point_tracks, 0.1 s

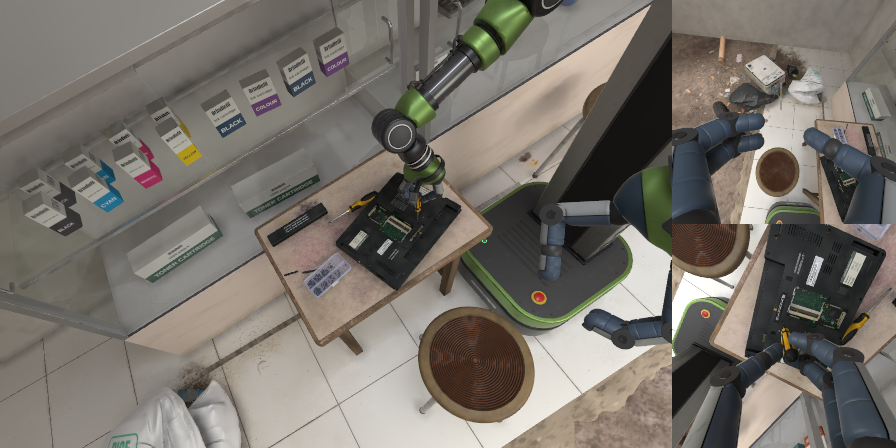R 208 -65 909, 12 47 87, -94 -23 25, 0, tips 0 -7 144, 12 14 146, -12 6 146. L 215 73 345, -52 70 48, -51 -71 48, 38, tips 0 28 129, 12 -27 130, -12 -27 130. Camera 1608, -18 -46 -87
0: (423.4, 167.6, 0.804)
1: (423.2, 197.6, 0.907)
2: (415.1, 195.9, 0.912)
3: (0.000, -0.007, 0.144)
4: (0.012, 0.014, 0.146)
5: (-0.012, 0.006, 0.146)
10: (689.9, 208.5, 0.287)
11: (539.4, 276.5, 0.359)
12: (589.1, 326.4, 0.331)
13: (0.000, 0.028, 0.129)
14: (0.012, -0.027, 0.130)
15: (-0.012, -0.027, 0.130)

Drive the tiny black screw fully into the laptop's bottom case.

0: (423.1, 169.8, 0.804)
1: (422.1, 200.1, 0.906)
2: (416.8, 194.7, 0.914)
3: (0.000, 0.001, 0.140)
4: (0.012, 0.002, 0.142)
5: (-0.012, 0.003, 0.145)
10: (689.5, 208.9, 0.287)
11: (539.3, 277.0, 0.359)
12: (588.7, 326.6, 0.331)
13: (0.000, 0.028, 0.130)
